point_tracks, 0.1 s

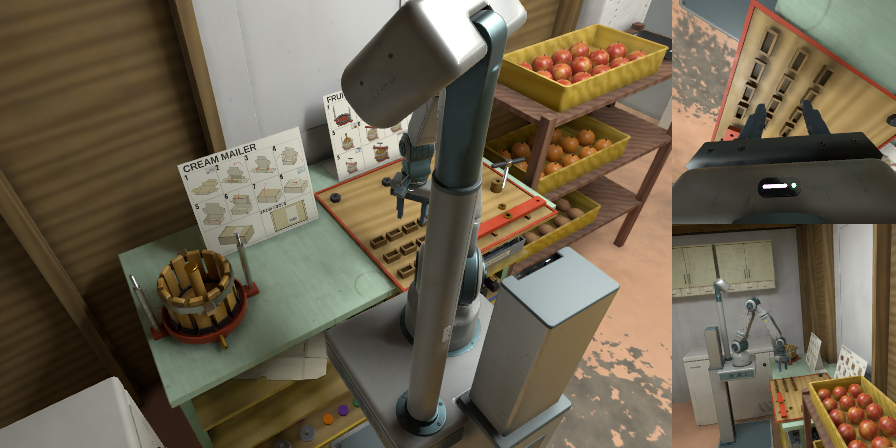R 204 -21 1291, 4 74 67, -90 -27 35, 52. Base. Camera 1005, -5 -74 -67
0: (413.5, 179.6, 1.211)
1: (423.4, 218.9, 1.278)
2: (397.9, 212.0, 1.304)
base: (0.000, 0.000, 0.000)

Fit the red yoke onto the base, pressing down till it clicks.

0: (435.7, 178.5, 1.234)
1: (444.0, 218.0, 1.299)
2: (419.8, 209.4, 1.330)
